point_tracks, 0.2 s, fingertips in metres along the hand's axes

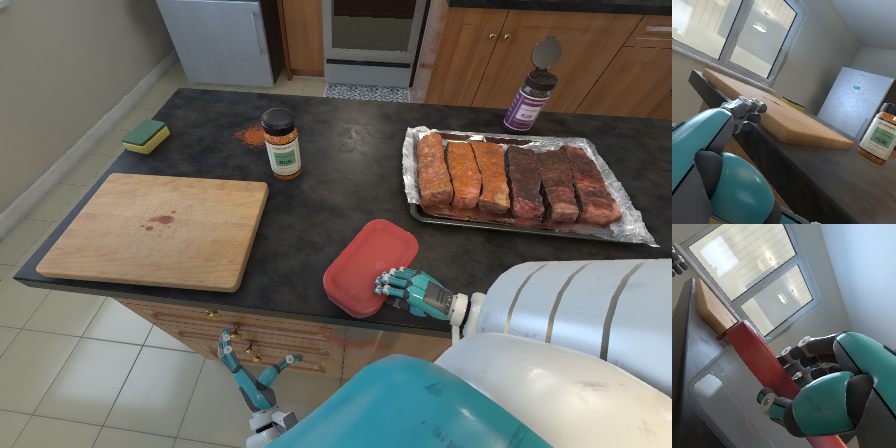R 77 111 437, -65 17 74, -62 -68 -39, 18, tips 10 25 81, 14 52 83, 2 53 83, -8 51 80, -18 51 72. L -104 171 430, 26 -75 61, 94 35 4, 63, tips 10 25 69, 14 -87 70, 3 -88 71, -8 -88 68, -20 -83 54. Head -38 53. Camera 471, 0 -60 -80
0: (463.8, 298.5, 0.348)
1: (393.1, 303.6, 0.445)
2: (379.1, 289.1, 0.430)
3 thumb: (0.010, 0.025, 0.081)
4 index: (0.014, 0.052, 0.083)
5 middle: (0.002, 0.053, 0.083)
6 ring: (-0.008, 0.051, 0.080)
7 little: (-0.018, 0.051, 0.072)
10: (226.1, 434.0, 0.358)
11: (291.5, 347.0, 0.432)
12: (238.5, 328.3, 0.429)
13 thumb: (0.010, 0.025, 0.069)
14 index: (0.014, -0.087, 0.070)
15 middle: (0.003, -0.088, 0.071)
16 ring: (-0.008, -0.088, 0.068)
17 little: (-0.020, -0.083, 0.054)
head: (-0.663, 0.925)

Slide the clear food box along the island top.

0: (440.0, 294.0, 0.353)
1: (371.4, 300.7, 0.444)
2: (362.3, 292.7, 0.434)
3 thumb: (0.011, 0.027, 0.080)
4 index: (0.014, 0.049, 0.083)
5 middle: (0.002, 0.051, 0.083)
6 ring: (-0.008, 0.050, 0.080)
10: (225.9, 433.7, 0.358)
11: (291.4, 346.8, 0.432)
12: (238.4, 328.1, 0.429)
